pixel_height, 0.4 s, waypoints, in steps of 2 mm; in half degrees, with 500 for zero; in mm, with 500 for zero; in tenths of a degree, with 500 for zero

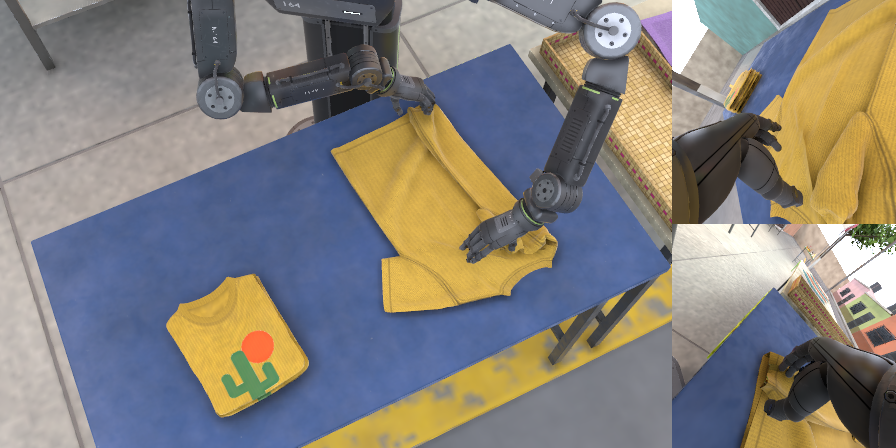R 111 1450 994, 9 99 -12, 96 -5 27, 40, tips 12 13 104, 18 66 105, 3 65 105, -11 65 102, -23 68 92. L 256 1435 645, 2 99 -14, 99 0 13, 69, tips 5 -2 104, 19 -97 101, 3 -70 106, -10 -90 102, -23 -87 86. Base. Camera 2268, -4 90 44, 100 4 0

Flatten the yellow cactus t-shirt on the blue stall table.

R410105411500500500501t500500500i500500500m500501500r500500500l500500500 L491245419500500500501t500500500i500499499m500500500r500500500l500499499 B500500500
